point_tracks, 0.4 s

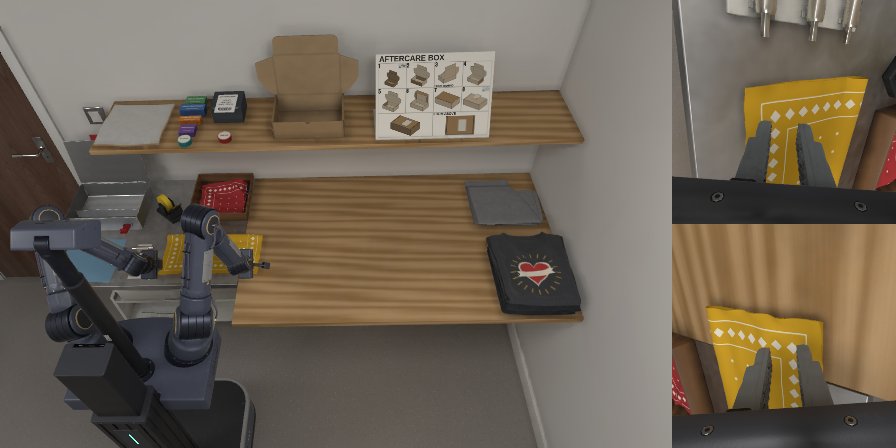R -339 159 1972, 4 7 100, 2 100 -7, 21. L -711 163 1984, 3 8 100, -2 -100 8, 21. Base. Camera 2449, -3 -66 -75
0: (243.5, 262.9, 1.853)
1: (250.1, 257.6, 1.974)
2: (250.2, 267.8, 1.971)
10: (145.8, 263.5, 1.864)
11: (158.1, 258.4, 1.985)
12: (158.0, 268.6, 1.982)
base: (0.000, 0.000, 0.000)

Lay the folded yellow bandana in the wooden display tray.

0: (241.5, 252.9, 1.847)
1: (246.7, 250.8, 1.970)
2: (248.4, 262.4, 1.961)
10: (148.4, 256.4, 1.851)
11: (159.2, 254.3, 1.974)
12: (160.8, 265.8, 1.965)
